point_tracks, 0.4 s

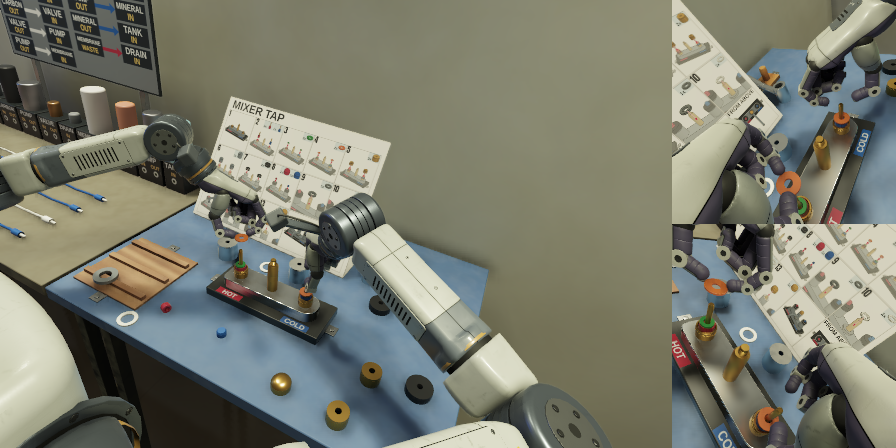R -52 100 713, -26 82 51, -8 -55 83, 18, tips 17 24 107, 17 70 108, 6 44 74, -10 40 66, -22 39 60. L -183 28 746, 2 97 25, -90 13 -41, 10, tips 18 -29 107, 18 -63 108, 6 -45 63, -10 -42 56, -22 -41 51. Base. Camera 576, 12 -84 -53
0: (322.9, 224.1, 0.652)
1: (307.3, 284.1, 0.697)
2: (306.8, 270.3, 0.729)
3: (0.017, 0.024, 0.107)
4: (0.017, 0.070, 0.108)
5: (0.006, 0.044, 0.074)
6: (-0.010, 0.040, 0.066)
7: (-0.022, 0.039, 0.060)
10: (234.9, 175.6, 0.716)
11: (232.6, 238.7, 0.740)
12: (248.0, 236.5, 0.752)
13: (0.018, -0.029, 0.107)
14: (0.018, -0.063, 0.108)
15: (0.006, -0.045, 0.063)
16: (-0.010, -0.042, 0.056)
17: (-0.022, -0.041, 0.051)
base: (0.000, 0.000, 0.000)

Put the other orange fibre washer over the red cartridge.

0: (322.9, 224.1, 0.652)
1: (307.7, 296.6, 0.671)
2: (306.5, 259.7, 0.756)
3: (0.016, -0.010, 0.124)
4: (0.020, 0.105, 0.125)
5: (0.005, 0.092, 0.125)
7: (-0.021, 0.039, 0.060)
10: (235.0, 175.9, 0.716)
11: (235.2, 238.5, 0.742)
12: (245.6, 237.1, 0.750)
13: (0.017, -0.035, 0.104)
14: (0.019, -0.056, 0.105)
17: (-0.021, -0.042, 0.052)
